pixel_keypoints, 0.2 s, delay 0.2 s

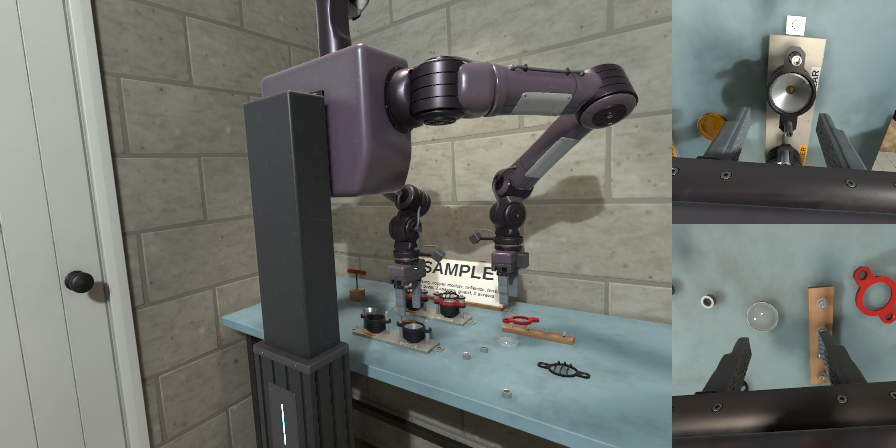R 442 183 988, 6 99 11, 66 -12 74, 64. L 192 218 1013, 7 99 11, -66 13 -74, 63. Base. Camera 439, -7 -99 -11

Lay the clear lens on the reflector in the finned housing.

R667567482662645482674630483 L553547574548616575564603571 B500500500
